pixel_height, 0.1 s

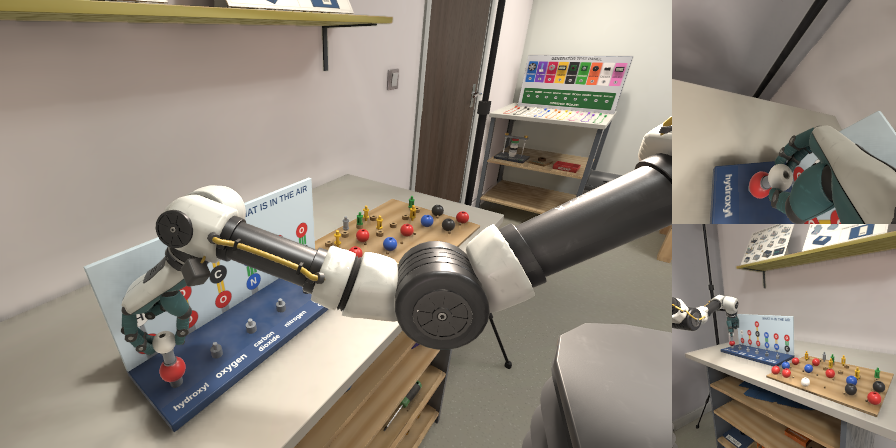R -270 405 402, 0 100 0, -97 0 -24, 24, tips 15 28 124, 24 67 125, 6 66 125, -11 43 56, -22 42 51. Base. Camera 520, -1 46 89, 100 2 0

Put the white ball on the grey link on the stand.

R164338116500500500502t500498500i500502500m500502500r500500500l501500500 B500500500
